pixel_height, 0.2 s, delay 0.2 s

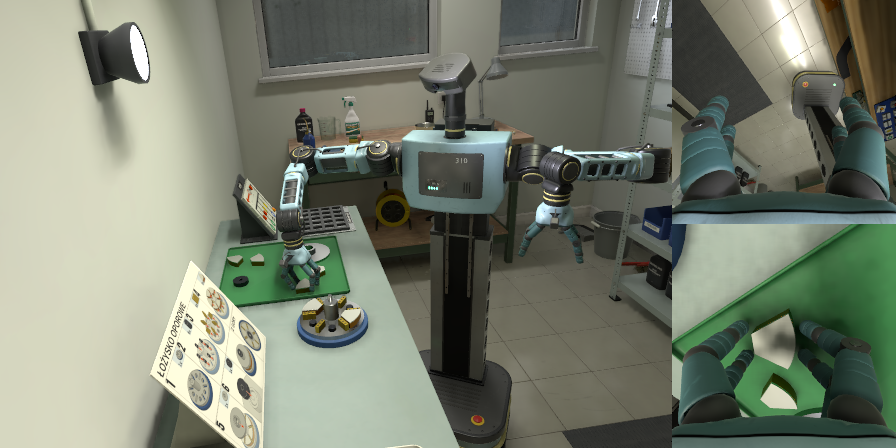R -171 761 1305, 7 100 -3, -92 8 38, 52, tips 19 -44 131, 19 24 131, -19 24 131, -19 -44 131. L 497 575 1059, 0 100 0, -91 0 42, 112, tips 19 66 131, 19 -66 131, -19 -66 131, -19 66 131. Base. Camera 783, -3 40 92, 100 8 0

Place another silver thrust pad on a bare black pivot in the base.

R301283022500500500469t499520498i500478495m500479495r500522499 L550251208500500500500 B500500500
